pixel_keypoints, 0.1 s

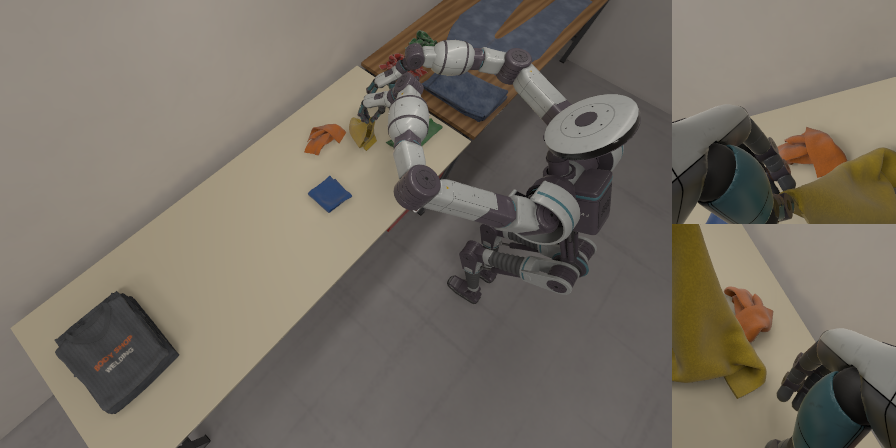R 219 -623 1697, -8 43 90, -99 5 -12, 45, tips 21 26 153, 30 91 154, 6 91 154. L 152 -463 1498, -6 42 90, 97 23 -4, 0, tips 20 -50 151, 29 -70 154, 6 -70 153. Base. Camera 2178, 2 -43 -90

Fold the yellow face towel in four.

R544285500546315500533315500t500500500i500500500m500500500 L538322508537353507532351507t503494498i500505498m500501500 B500500500
